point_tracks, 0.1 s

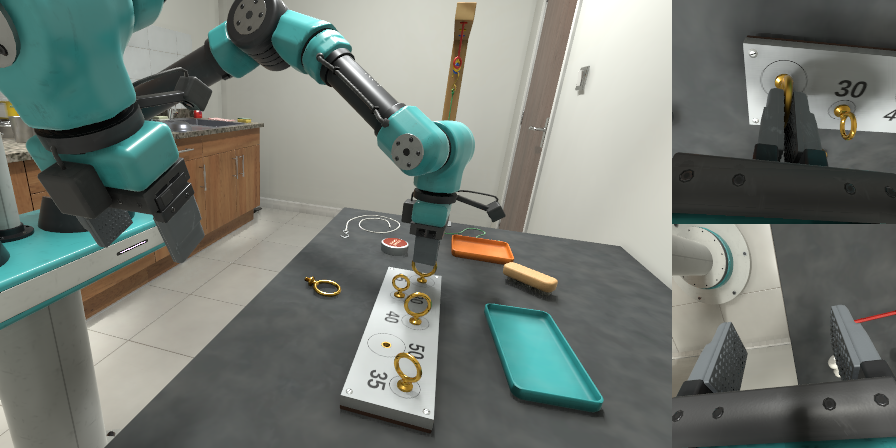R -175 7 353, 5 75 66, 96 15 -24, 72. L 158 55 668, -7 94 32, -37 28 -89, 6. Camera 331, 6 -94 -33
0: (84.3, 108.8, 0.274)
1: (106.5, 223.4, 0.365)
2: (189.6, 239.1, 0.342)
10: (434.8, 188.0, 0.629)
11: (423.3, 257.0, 0.656)
12: (425.6, 251.9, 0.679)

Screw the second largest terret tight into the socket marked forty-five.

0: (84.0, 108.8, 0.274)
1: (106.2, 223.4, 0.364)
2: (189.4, 239.2, 0.342)
10: (434.6, 187.6, 0.627)
11: (422.6, 258.5, 0.648)
12: (427.0, 250.1, 0.685)
